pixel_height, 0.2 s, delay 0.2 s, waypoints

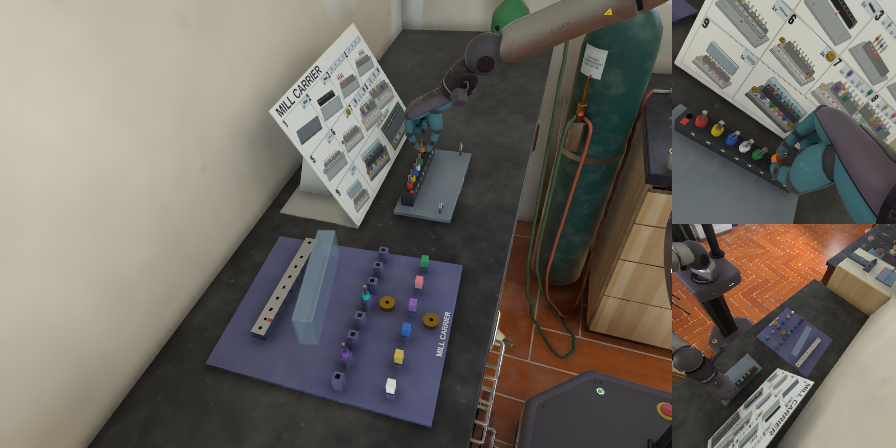R 116 594 869, -2 100 -1, -93 -2 37, 2, tips 16 34 124, 16 57 125, 6 44 65, -10 43 58, -21 42 53. Base. Camera 673, -9 68 73, 99 13 0

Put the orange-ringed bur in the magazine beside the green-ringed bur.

R421147072501500500499t501505499i501495498m500500500r500499500l500500498 B499500500
